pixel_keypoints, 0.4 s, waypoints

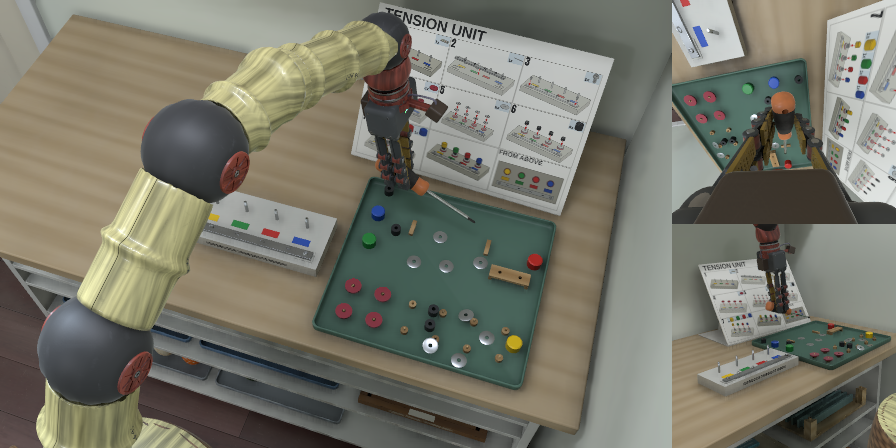R 114 -95 1287, 17 61 77, 45 -75 49, 32. Camera 1153, -3 -56 -83

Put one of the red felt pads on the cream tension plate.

R563378544586459532592434528
